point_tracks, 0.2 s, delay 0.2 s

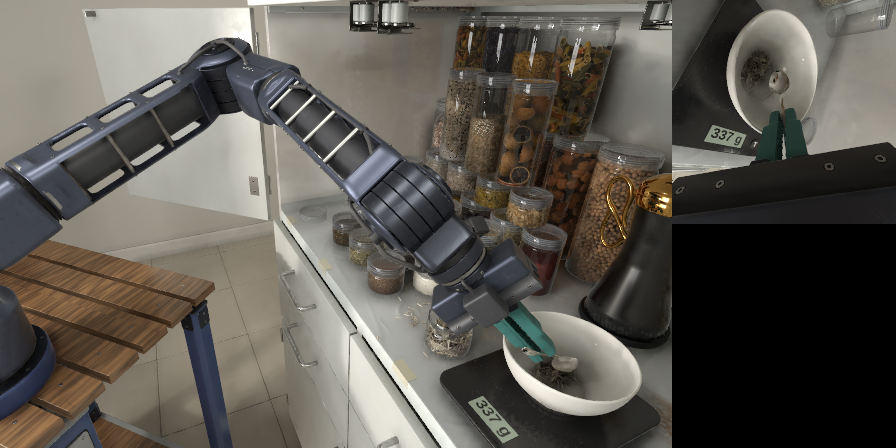R 234 141 469, 69 71 9, 67 -59 -46, 6. Camera 453, 0 -89 -46
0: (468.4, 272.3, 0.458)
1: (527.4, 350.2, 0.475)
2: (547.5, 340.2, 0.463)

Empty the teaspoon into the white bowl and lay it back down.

0: (460.0, 244.2, 0.435)
1: (518.4, 322.2, 0.463)
2: (535.0, 317.4, 0.449)
